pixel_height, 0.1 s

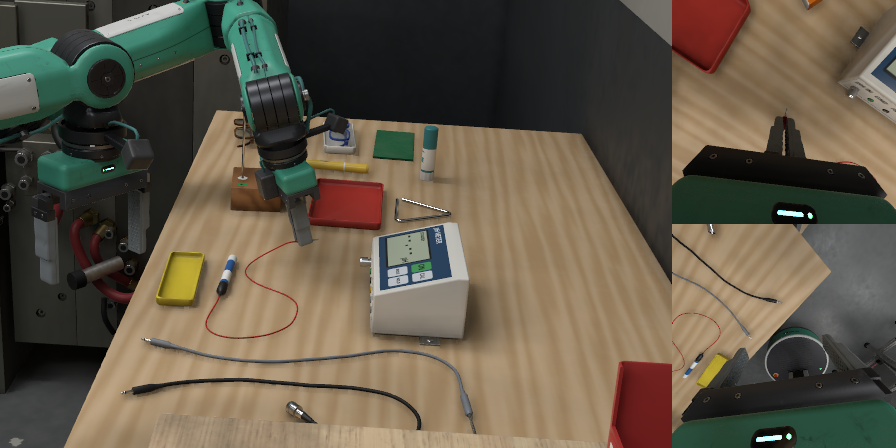R -233 501 1120, 0 100 0, -63 0 -78, 110. L -12 620 1499, 24 97 11, 37 1 -93, 5. Camera 659, 2 37 93, 100 -6 0

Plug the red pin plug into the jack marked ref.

R094254158500500500500 L305247040499520500495
